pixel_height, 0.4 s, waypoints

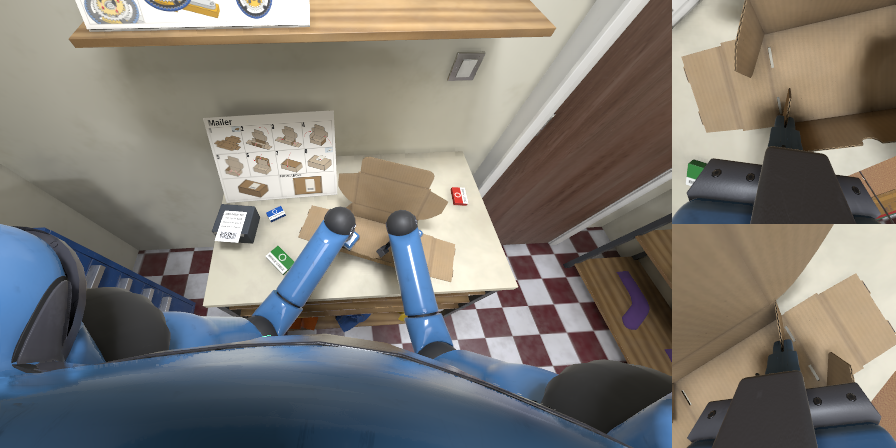R 239 768 395, 32 89 32, 77 -4 -64, 2. L 28 763 372, 6 97 25, 79 10 -61, 2. Base. Head 8 60. Camera 825, 1 87 49, 100 -1 0

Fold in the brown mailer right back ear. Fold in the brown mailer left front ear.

R403233056497510500515 L344240061506511500515 B500500500 E500500
